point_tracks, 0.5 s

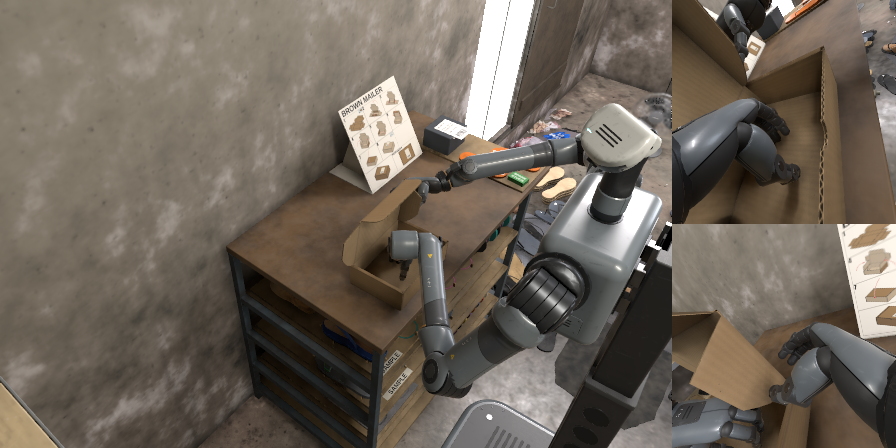R 196 -51 1715, -54 80 -24, -80 -41 44, 44, tips 16 18 124, 26 78 125, 6 78 124, -15 79 121. L 193 125 1674, 0 74 68, -6 68 -73, 47, tips 16 -13 123, 26 -77 124, 6 -76 124, -15 -78 121. Base. Camera 1249, 0 -73 -68
0: (421.6, 174.2, 1.744)
1: (410.4, 210.2, 1.701)
2: (392.1, 201.8, 1.729)
3: (0.016, 0.018, 0.124)
4: (0.026, 0.078, 0.125)
5: (0.006, 0.078, 0.124)
6: (-0.015, 0.079, 0.121)
10: (404.8, 236.5, 1.593)
11: (401.9, 274.9, 1.650)
12: (401.2, 257.9, 1.699)
13: (0.016, -0.013, 0.123)
14: (0.026, -0.077, 0.124)
15: (0.006, -0.076, 0.124)
16: (-0.015, -0.078, 0.121)
base: (0.000, 0.000, 0.000)

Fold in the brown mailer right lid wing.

0: (416.8, 176.6, 1.736)
1: (406.4, 213.2, 1.691)
2: (386.2, 203.9, 1.723)
3: (0.018, 0.012, 0.124)
4: (0.026, 0.079, 0.125)
10: (403.9, 241.4, 1.603)
11: (401.0, 277.4, 1.665)
12: (400.6, 264.3, 1.703)
13: (0.017, -0.020, 0.123)
14: (0.026, -0.076, 0.125)
15: (0.006, -0.077, 0.124)
